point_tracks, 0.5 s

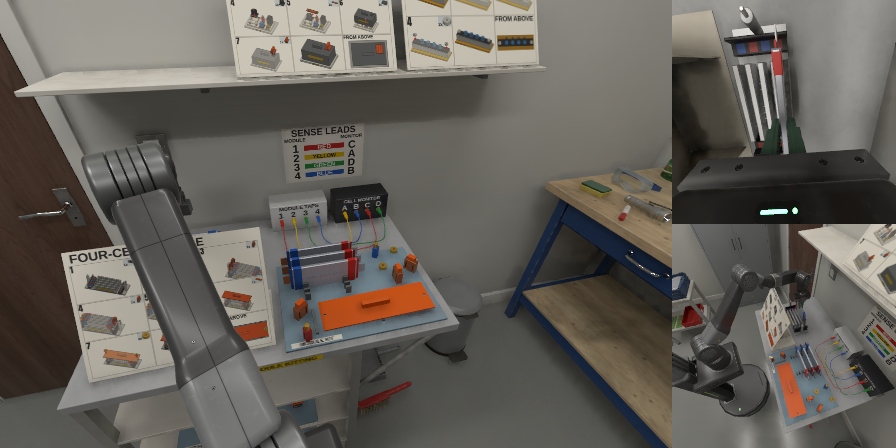R -443 35 906, 0 81 59, -21 -57 79, 10. Base. Camera 711, 0 -81 -58
0: (169.5, 199.9, 0.836)
1: (181.6, 238.3, 0.895)
2: (183.4, 232.1, 0.918)
base: (0.000, 0.000, 0.000)

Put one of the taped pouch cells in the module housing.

0: (170.0, 208.4, 0.850)
1: (183.9, 244.4, 0.913)
2: (185.1, 240.1, 0.929)
